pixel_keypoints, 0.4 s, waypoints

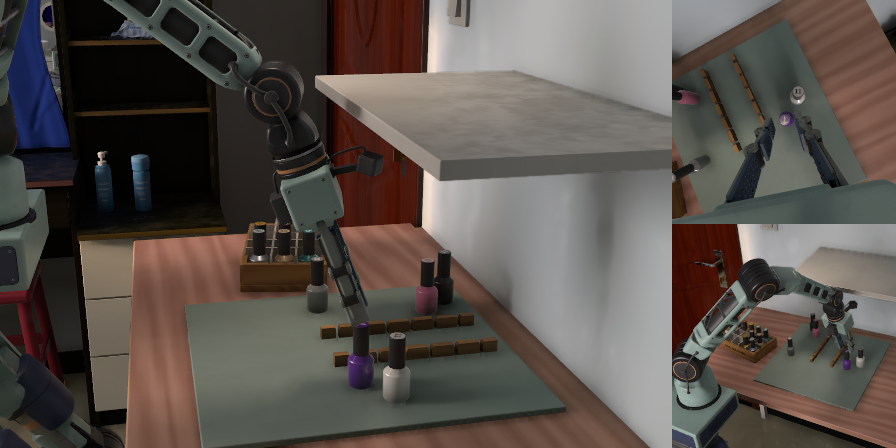R 23 97 1061, 34 89 29, 2 30 -95, 35. Base. Camera 536, 0 -95 -30

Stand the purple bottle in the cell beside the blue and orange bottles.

R491522510521634509523660509 B500500500
